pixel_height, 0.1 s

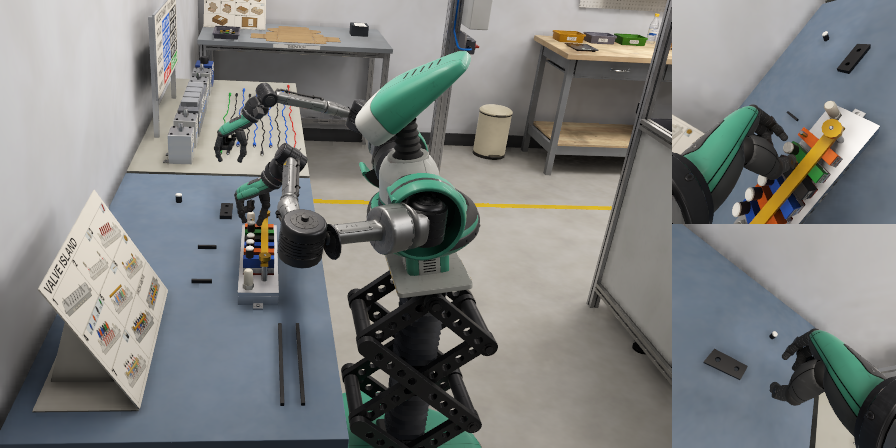R -270 749 1957, 1 100 -2, -100 1 -6, 26, tips 15 20 124, 15 78 125, 7 44 74, -10 40 66, -21 39 59. L -168 784 1612, 0 100 1, 96 1 -26, 15, tips 15 -26 124, 15 -67 126, 6 -45 64, -10 -41 58, -22 -41 52. Base. Camera 897, 3 44 90, 100 -7 0

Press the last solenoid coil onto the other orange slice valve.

R212167116500502501498t500501500i500496500m500500500r500500499l500500500 L249214133500499500503t500503500i499497500m500501506r500501506l501501504
